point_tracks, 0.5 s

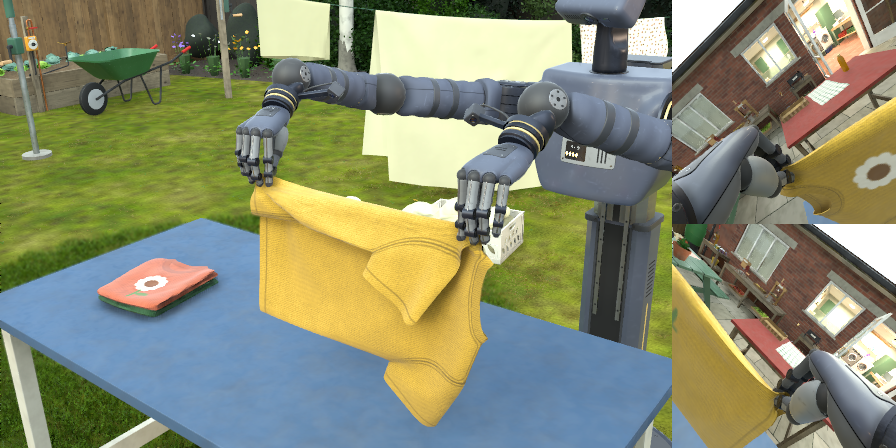R -123 -80 1318, -8 100 5, -36 2 -93, 0, tips 14 39 124, 22 50 125, 4 49 126, -12 47 122, -27 49 110. L 185 11 1041, -19 98 11, 66 5 75, 0, tips 15 -39 125, 22 -52 126, 3 -49 127, -12 -47 122, -28 -49 109. Base. Camera 785, -4 -93 -35
0: (270.3, 109.6, 1.312)
1: (267.8, 178.0, 1.327)
2: (262.8, 177.6, 1.308)
3: (0.014, 0.039, 0.124)
4: (0.022, 0.050, 0.125)
5: (0.004, 0.049, 0.126)
6: (-0.012, 0.047, 0.122)
7: (-0.027, 0.049, 0.110)
10: (486.1, 146.1, 1.028)
11: (471.7, 231.4, 1.048)
12: (464.1, 230.9, 1.033)
13: (0.015, -0.039, 0.125)
14: (0.022, -0.052, 0.126)
15: (0.003, -0.049, 0.127)
16: (-0.012, -0.047, 0.122)
17: (-0.028, -0.049, 0.109)
base: (0.000, 0.000, 0.000)

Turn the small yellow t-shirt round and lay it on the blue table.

0: (270.8, 114.6, 1.317)
1: (268.2, 182.8, 1.331)
2: (263.3, 182.4, 1.312)
3: (0.022, 0.081, 0.097)
4: (0.017, 0.023, 0.111)
5: (0.005, 0.037, 0.117)
10: (488.8, 151.2, 1.037)
11: (474.8, 235.8, 1.056)
12: (467.5, 235.3, 1.041)
13: (0.022, -0.085, 0.096)
14: (0.018, -0.023, 0.110)
15: (0.006, -0.033, 0.117)
16: (-0.012, -0.048, 0.122)
17: (-0.028, -0.050, 0.109)
base: (0.000, 0.000, 0.001)
